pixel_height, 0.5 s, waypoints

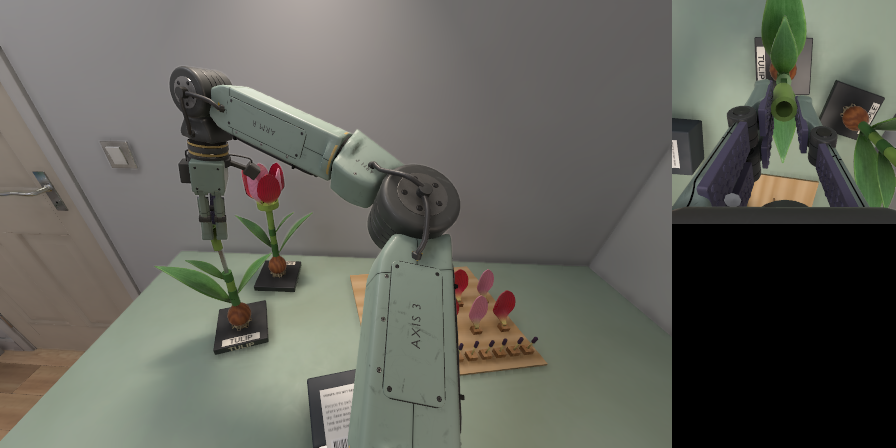R -245 273 432, -16 99 -4, -27 0 96, 17. Base. Head 14 31. Camera 591, 0 52 85, 100 0 0

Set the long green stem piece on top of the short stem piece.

R221248265501499500496 B500500500 E499500
